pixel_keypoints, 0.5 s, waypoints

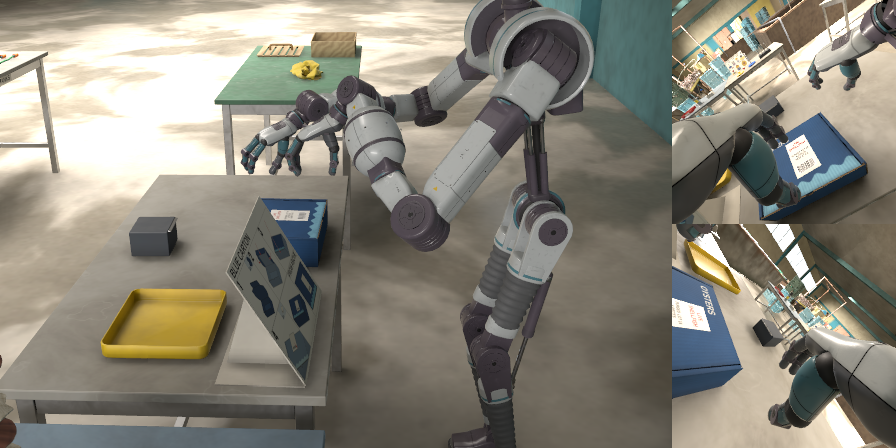R -233 -176 2436, -36 85 38, -76 -4 -64, 66, tips 22 15 153, 34 101 155, 9 101 154. L -60 -157 2202, 0 92 39, 100 4 -7, 77, tips 21 -10 153, 34 -107 155, 9 -106 154. Base. Camera 942, -1 -92 -39

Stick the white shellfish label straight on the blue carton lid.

R438364500435417499415414501t500500500i500499500m500500500 L478354500498416500459415500t501506500i500493500m500492500 B500500500
